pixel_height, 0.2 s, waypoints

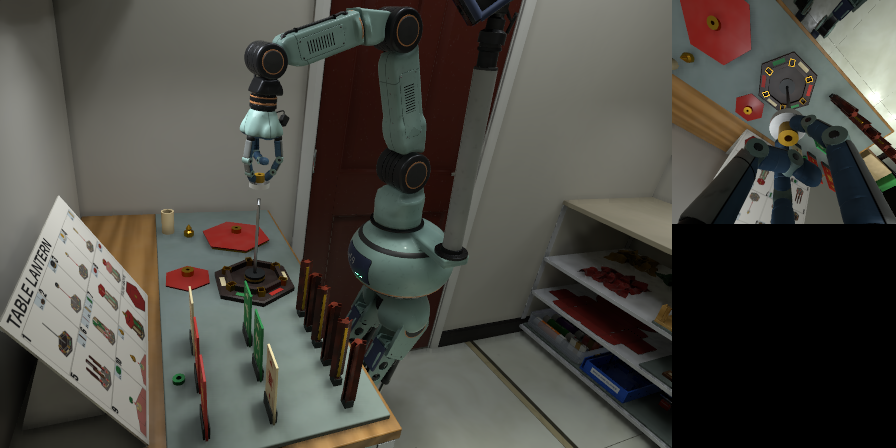R -142 316 955, 0 100 0, 55 0 -84, 28, tips 0 28 103, 16 7 149, -18 7 150. Base. Camera 626, 5 40 91, 99 -13 0

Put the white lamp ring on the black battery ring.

R258180291500500500485t500500500i491499497m509499497 B500500500
